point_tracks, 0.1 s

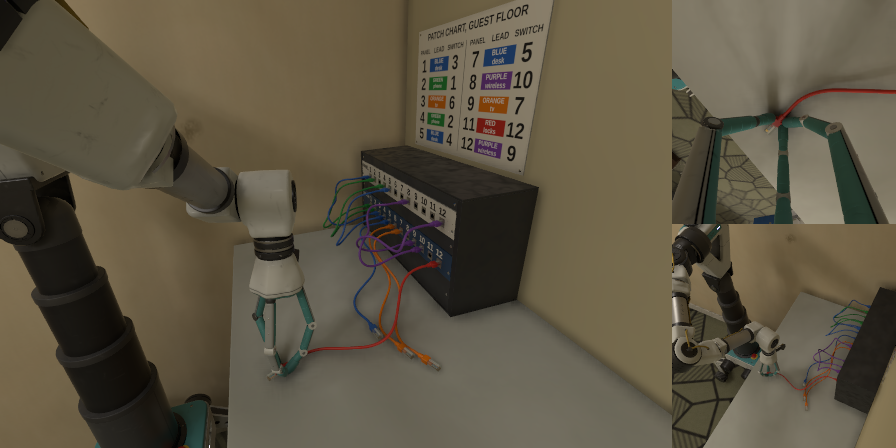R -85 242 538, 4 97 25, 76 13 -63, 7, tips 0 -21 198, 4 1 199, -4 1 200. Base. Camera 1262, -6 -92 -40
0: (278.8, 301.8, 0.508)
1: (279.3, 363.1, 0.546)
2: (289.8, 369.7, 0.529)
3: (0.000, -0.021, 0.198)
4: (0.004, 0.001, 0.199)
5: (-0.004, 0.001, 0.200)
base: (0.000, 0.000, 0.000)

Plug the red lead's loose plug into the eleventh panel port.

0: (278.4, 299.5, 0.506)
1: (278.0, 360.6, 0.545)
2: (290.5, 368.4, 0.525)
3: (0.000, -0.013, 0.196)
4: (-0.010, -0.006, 0.193)
5: (0.010, -0.005, 0.194)
